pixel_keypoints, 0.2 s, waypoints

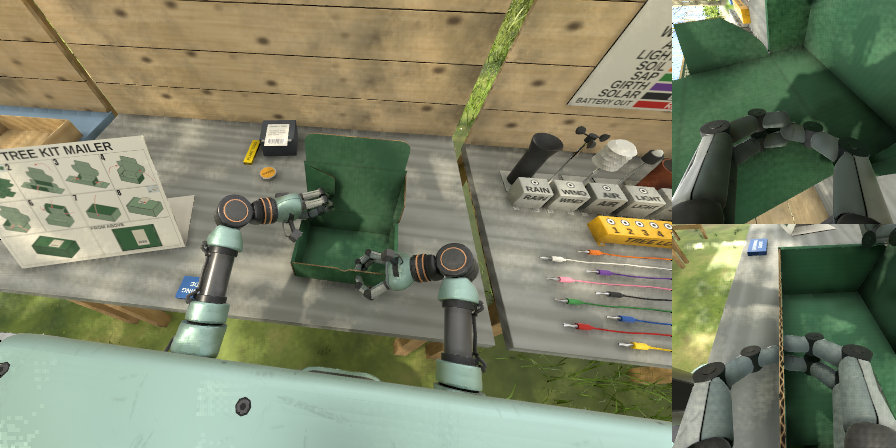R 48 127 652, -83 20 53, 14 -83 54, 0, tips 0 -10 129, 12 6 129, -12 5 130. L -16 -48 676, 85 -11 52, -42 46 79, 0, tips 0 6 128, 12 -3 130, -12 -2 130. Base. Head 7 56. Camera 661, 0 -56 -83

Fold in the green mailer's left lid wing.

R564571519517585513518574513t500513491i500491495m500489493 L449476504t500499500i500501500m500500500 E499500
